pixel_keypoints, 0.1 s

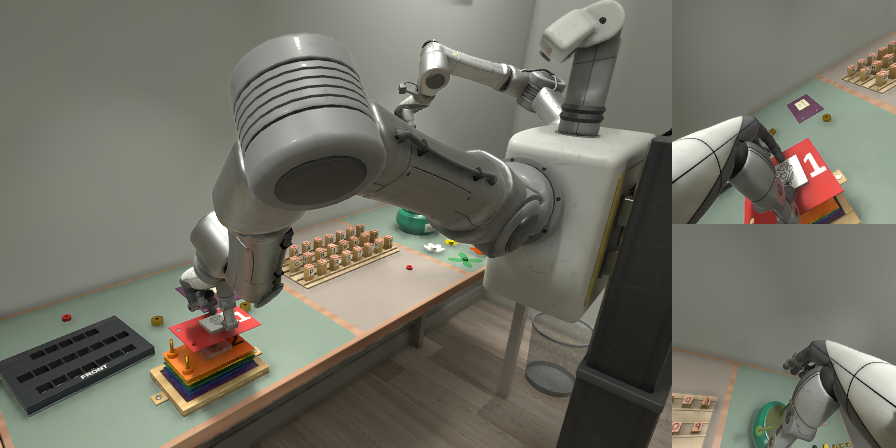R 198 -247 1357, -5 93 37, -31 -36 88, 104, tips 9 -10 133, 25 112 135, 7 113 135, -11 113 131. L -208 169 811, 6 89 45, 70 28 -66, 23, tips 15 -22 123, 18 -74 124, 7 -48 68, -11 -47 60. Base. Camera 569, 5 -93 -36

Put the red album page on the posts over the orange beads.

R569314500 L367558493384649500375639488t501490498i502510497m500500500r500500500 B500500500
